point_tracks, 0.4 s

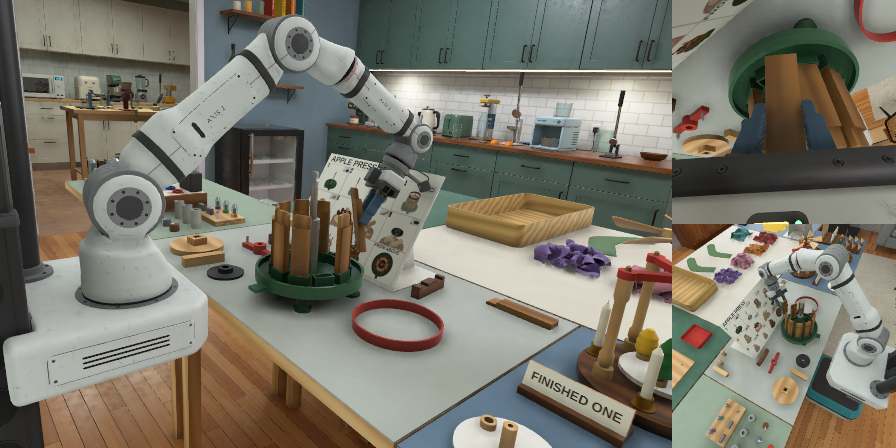R 61 -13 1065, -54 84 -2, 24 13 -96, 35. Base. Camera 428, 7 -96 -26
0: (389.0, 173.8, 1.067)
1: (358.0, 215.8, 1.091)
2: (364.9, 218.7, 1.039)
base: (0.000, 0.000, 0.000)

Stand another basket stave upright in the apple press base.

0: (371.4, 172.3, 1.086)
1: (338.2, 211.5, 1.080)
2: (350.5, 215.8, 1.047)
